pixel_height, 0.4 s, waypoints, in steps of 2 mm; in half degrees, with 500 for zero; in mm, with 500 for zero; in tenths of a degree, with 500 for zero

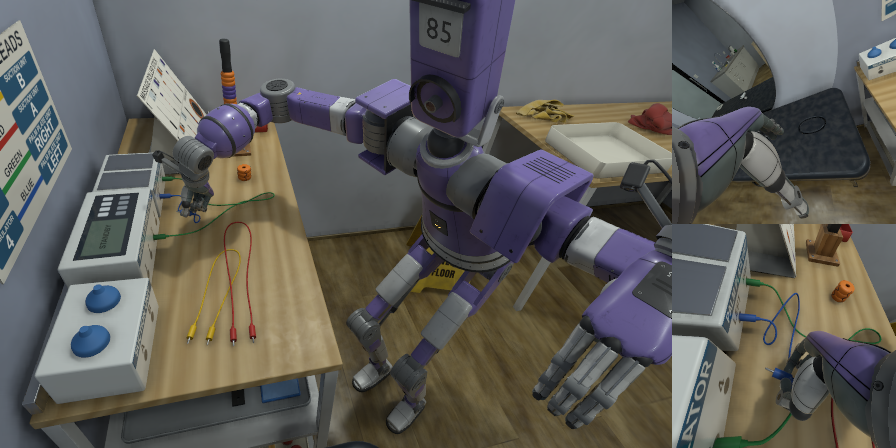R -350 699 822, -29 88 -37, 14 42 89, 0, tips 17 40 105, 19 62 107, 6 45 63, -10 43 56. L 280 352 218, 0 100 0, 78 0 62, 96, tips 15 12 123, 21 -106 124, 4 -106 125, -13 -107 122. Base. Camera 1517, 5 64 76, 100 -8 0

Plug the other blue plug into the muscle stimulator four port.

R177222404500464501500t500514491i503482487m500500500r500499501 L576361582
